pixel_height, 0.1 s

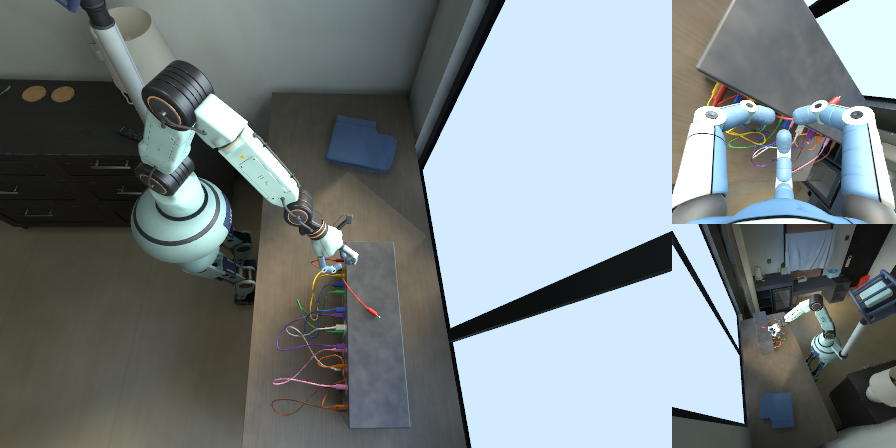R 72 920 329, 52 80 -29, 3 -36 -93, 23, tips 0 -20 132, 17 10 132, -17 10 133. Base. Camera 1208, 4 89 45, 100 -5 0

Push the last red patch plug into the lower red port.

R353277295502512500501t500500500i500500500m499500500 B500500500
